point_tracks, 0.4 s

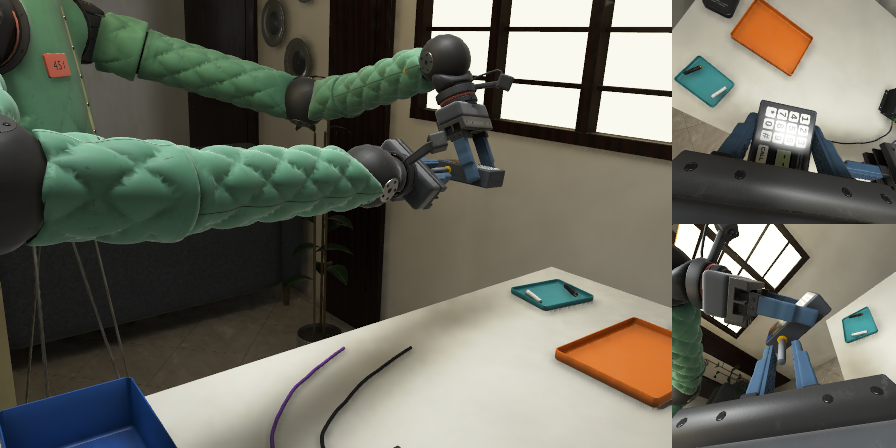R 168 -86 1026, 60 -9 80, 60 72 -36, 21. L 248 -86 1053, 28 95 -10, -60 9 -79, 65. Camera 1283, 2 -96 -29
0: (399.0, 173.5, 0.930)
1: (428.2, 162.9, 1.033)
2: (444.4, 179.9, 1.018)
10: (459.2, 106.7, 1.065)
11: (469.7, 173.1, 1.019)
12: (490.5, 171.7, 1.086)

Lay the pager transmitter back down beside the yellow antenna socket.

0: (399.2, 172.4, 0.931)
1: (434.4, 157.7, 1.027)
2: (438.8, 182.0, 1.026)
10: (459.1, 106.3, 1.065)
11: (470.9, 172.7, 1.024)
12: (489.2, 171.5, 1.083)
